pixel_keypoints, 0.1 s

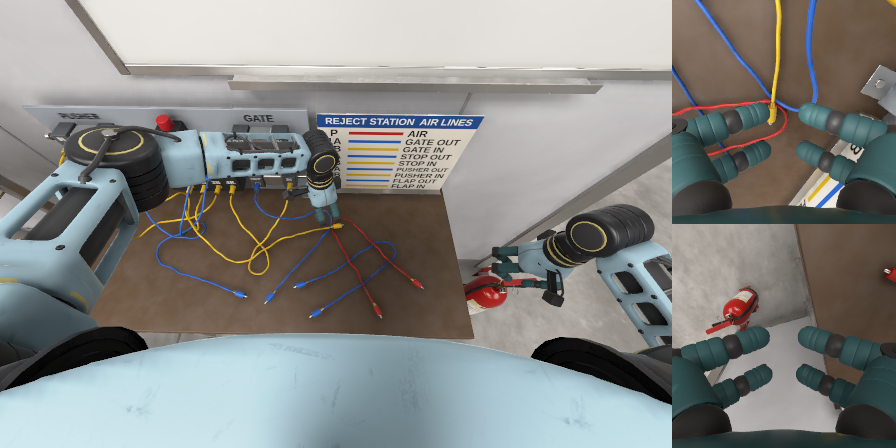R 391 113 556, 0 47 88, -95 -28 15, 20, tips 19 -18 109, 19 18 109, -19 18 109, -19 -18 109. L -36 -34 690, 0 49 87, -34 -82 46, 20, tips 19 18 109, 19 -18 109, -19 -19 109, -19 18 109. Base. Head 1 62. Camera 675, 0 -47 -88

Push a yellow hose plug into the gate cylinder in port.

R715545500685579499663569501t500499499i500500500m500500500r500500500 L502454546500483537502497544t500500500i500500500m500500500r500501500 B500500500
